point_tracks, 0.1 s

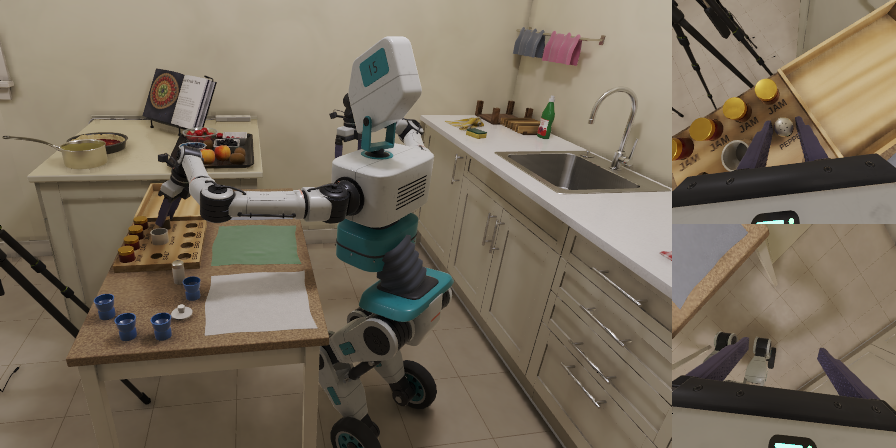R 53 -229 1859, -4 90 44, 63 -31 71, 128. L -572 -17 1549, -48 73 49, 26 -42 87, 43. Base. Camera 744, 4 -90 -44
0: (350.0, 136.6, 1.807)
1: (336.6, 170.2, 1.807)
2: (359.2, 161.9, 1.912)
10: (174.7, 190.5, 1.490)
11: (169.1, 214.3, 1.576)
12: (158.2, 221.9, 1.521)
base: (0.000, 0.000, 0.000)

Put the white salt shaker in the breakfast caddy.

0: (350.0, 136.6, 1.807)
1: (336.6, 170.3, 1.807)
2: (359.3, 161.9, 1.911)
10: (174.6, 189.5, 1.488)
11: (169.0, 213.3, 1.575)
12: (158.0, 221.0, 1.520)
